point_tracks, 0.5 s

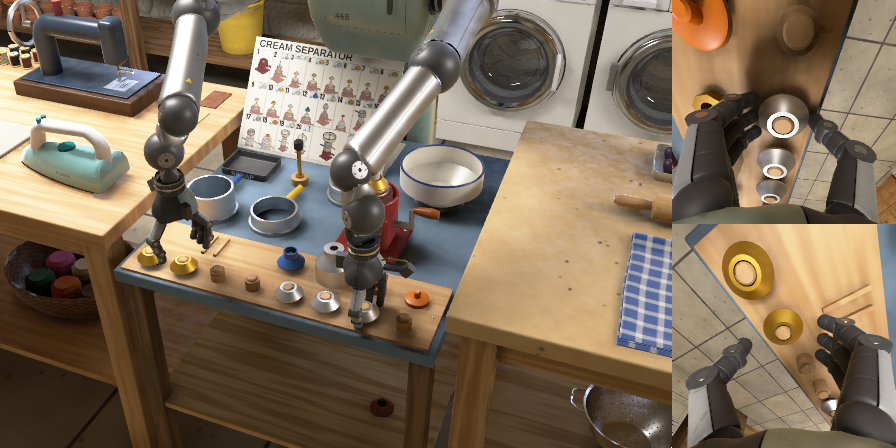R -326 48 1579, 2 81 59, 73 -41 54, 77, tips 0 -48 145, 23 45 146, 0 47 147, -23 46 146. L 54 168 1475, 2 80 60, -31 57 -76, 57, tips 0 37 145, 23 -36 147, 0 -37 146, -23 -35 146. Base. Camera 1010, -1 -82 -58
0: (171.8, 199.0, 1.508)
1: (160.4, 256.1, 1.553)
2: (199.1, 236.3, 1.606)
3: (0.000, -0.048, 0.145)
4: (0.023, 0.045, 0.146)
5: (0.000, 0.047, 0.147)
6: (-0.023, 0.046, 0.146)
10: (362.6, 261.3, 1.403)
11: (357.0, 321.6, 1.446)
12: (368.2, 295.8, 1.504)
13: (0.000, 0.037, 0.145)
14: (0.023, -0.036, 0.147)
15: (0.000, -0.037, 0.146)
16: (-0.023, -0.035, 0.146)
base: (0.000, 0.000, 0.000)

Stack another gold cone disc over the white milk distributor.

0: (171.9, 199.0, 1.508)
1: (160.3, 256.2, 1.553)
2: (199.3, 236.3, 1.606)
4: (0.023, 0.046, 0.146)
5: (0.000, 0.046, 0.147)
10: (363.1, 255.0, 1.395)
11: (358.7, 312.9, 1.444)
12: (367.5, 292.8, 1.489)
13: (0.000, 0.028, 0.143)
14: (0.023, -0.029, 0.146)
15: (0.000, -0.027, 0.146)
16: (-0.023, -0.029, 0.146)
